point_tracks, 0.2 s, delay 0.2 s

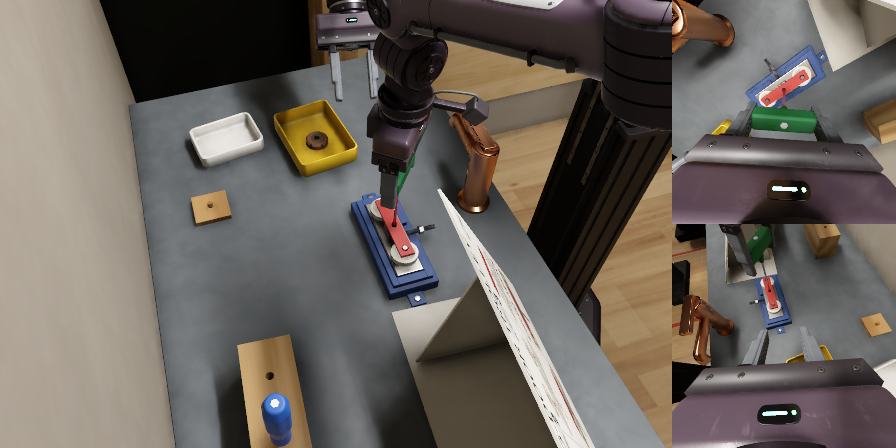R 32 -210 944, 8 100 4, -99 9 -5, 44. L 88 -64 837, 2 63 78, -38 72 -58, 75. Base. Camera 774, -2 -63 -78
0: (348.7, 15.2, 0.939)
1: (374.9, 89.7, 0.946)
2: (335.0, 92.7, 0.943)
10: (403.6, 112.2, 0.744)
11: (386.2, 201.6, 0.810)
12: (407.6, 155.7, 0.865)
base: (0.000, 0.000, 0.000)

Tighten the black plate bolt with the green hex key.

0: (348.6, 15.2, 0.940)
1: (374.9, 89.7, 0.946)
2: (335.0, 92.7, 0.943)
10: (404.2, 114.5, 0.747)
11: (383.2, 199.1, 0.818)
12: (411.6, 161.2, 0.863)
